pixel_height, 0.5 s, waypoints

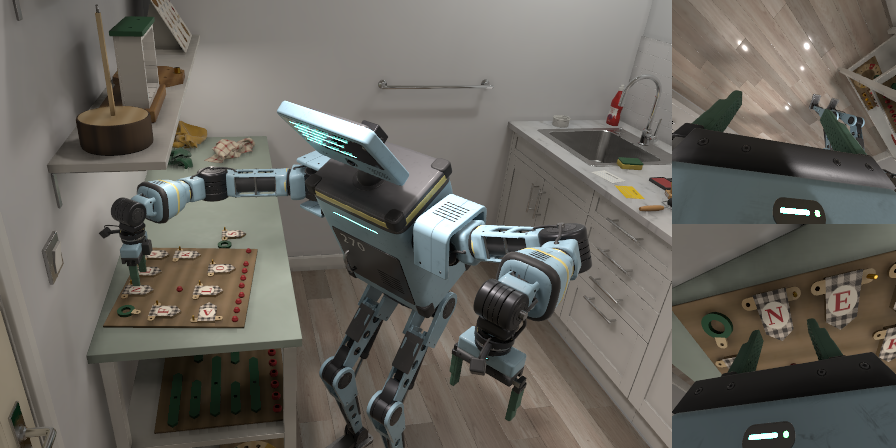R -543 917 1380, 1 100 2, -5 -2 100, 63. L 302 764 779, 0 100 0, -71 0 71, 110. Base. Camera 977, 2 47 88, 100 -4 0

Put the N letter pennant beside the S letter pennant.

R134282046500500501500 L481394214 B500500500
